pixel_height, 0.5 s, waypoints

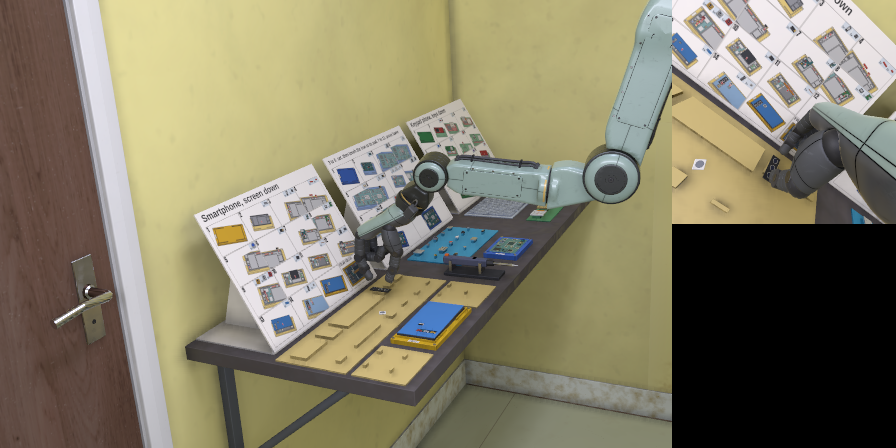R 42 600 1593, -2 100 1, -89 -3 46, 14, tips 20 33 148, 21 80 150, 8 52 89, -13 49 80. Base. Camera 649, -2 29 96, 100 9 0

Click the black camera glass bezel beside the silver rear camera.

R378276042500500500501t500500500i500500500m500500500r500501499 B500500500
